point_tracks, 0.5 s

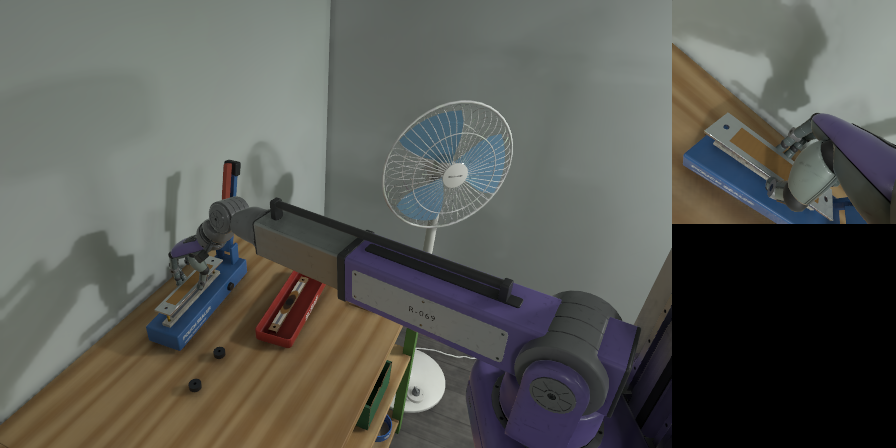R -335 131 1137, -5 84 54, -93 -24 28, 34, tips 15 20 122, 24 69 123, 7 69 123, -8 29 64, -17 31 56. Base. Camera 860, 4 -83 -56
0: (182.6, 237.0, 1.072)
1: (198.6, 283.6, 1.129)
2: (178.5, 277.3, 1.144)
3: (0.015, 0.020, 0.122)
4: (0.024, 0.069, 0.123)
5: (0.007, 0.069, 0.123)
6: (-0.008, 0.029, 0.064)
7: (-0.017, 0.031, 0.056)
base: (0.000, 0.000, 0.000)

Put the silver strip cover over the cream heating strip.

0: (183.2, 240.7, 1.087)
1: (196.0, 285.5, 1.147)
2: (181.5, 280.8, 1.158)
3: (0.019, 0.049, 0.112)
4: (0.022, 0.053, 0.120)
5: (0.006, 0.054, 0.117)
6: (-0.008, 0.029, 0.063)
7: (-0.017, 0.031, 0.057)
